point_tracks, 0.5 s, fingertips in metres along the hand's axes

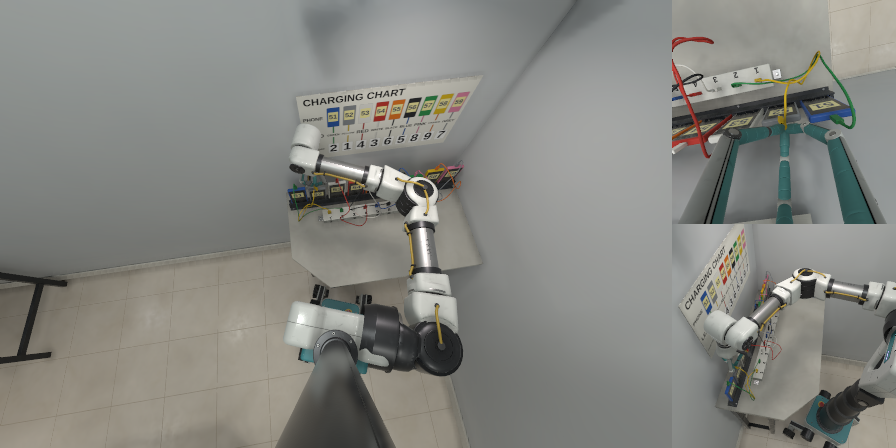R -87 -165 1033, 1 30 95, -84 -52 17, 0, tips 0 -4 200, 4 5 200, -4 3 199. Base. Camera 1077, 0 -36 -93
0: (311.1, 168.2, 0.918)
1: (315.9, 184.1, 1.031)
2: (311.9, 181.8, 1.034)
3 thumb: (0.000, -0.004, 0.200)
4 index: (0.004, 0.005, 0.200)
5 middle: (-0.004, 0.003, 0.199)
base: (0.000, 0.000, 0.000)

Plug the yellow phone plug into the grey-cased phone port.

0: (310.8, 167.4, 0.919)
1: (315.7, 183.4, 1.032)
2: (311.7, 181.0, 1.035)
3 thumb: (0.000, 0.004, 0.197)
4 index: (-0.003, -0.002, 0.197)
5 middle: (0.002, -0.001, 0.197)
